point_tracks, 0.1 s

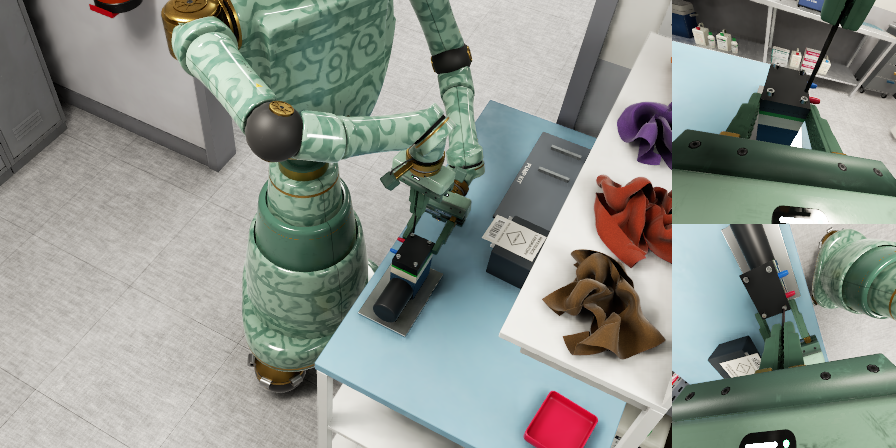R 159 -31 1442, -1 63 77, -78 -49 39, 3. L 175 35 1517, -49 81 -33, -87 -39 31, 56. Base. Camera 1296, 1 -63 -77
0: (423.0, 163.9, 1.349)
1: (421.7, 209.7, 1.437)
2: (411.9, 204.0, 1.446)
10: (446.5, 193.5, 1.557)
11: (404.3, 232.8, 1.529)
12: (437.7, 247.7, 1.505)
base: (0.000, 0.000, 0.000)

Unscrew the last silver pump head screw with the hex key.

0: (423.7, 164.3, 1.347)
1: (419.5, 210.9, 1.434)
2: (415.0, 203.6, 1.446)
10: (446.6, 193.4, 1.557)
11: (406.7, 233.6, 1.527)
12: (435.7, 246.4, 1.507)
